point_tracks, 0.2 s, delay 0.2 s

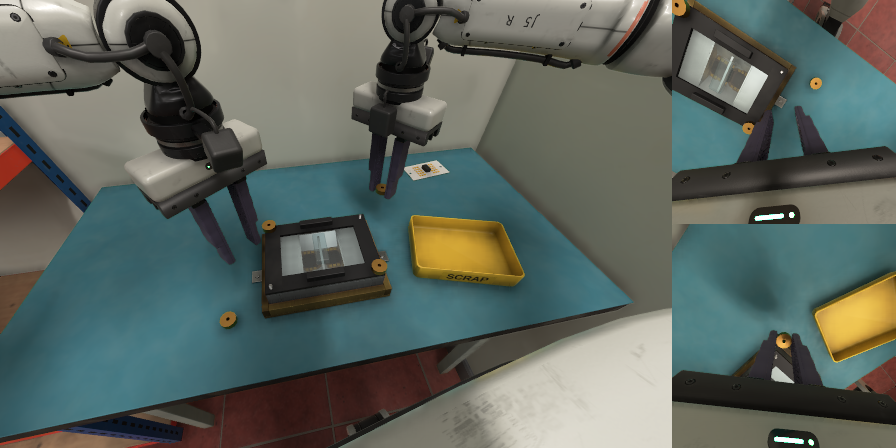R 88 -70 480, 0 68 73, 75 48 -45, 24. L -145 31 385, 0 69 72, -63 56 -54, 36. Base. Camera 407, 0 -68 -73
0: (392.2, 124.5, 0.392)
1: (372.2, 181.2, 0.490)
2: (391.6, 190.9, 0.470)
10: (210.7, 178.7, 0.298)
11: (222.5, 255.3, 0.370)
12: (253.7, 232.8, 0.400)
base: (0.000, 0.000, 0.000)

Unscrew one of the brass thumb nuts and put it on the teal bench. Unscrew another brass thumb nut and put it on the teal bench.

0: (398.3, 141.4, 0.431)
1: (385.4, 190.1, 0.530)
2: (389.9, 201.1, 0.507)
10: (234.4, 158.3, 0.329)
11: (237.5, 223.6, 0.414)
12: (272.6, 221.0, 0.418)
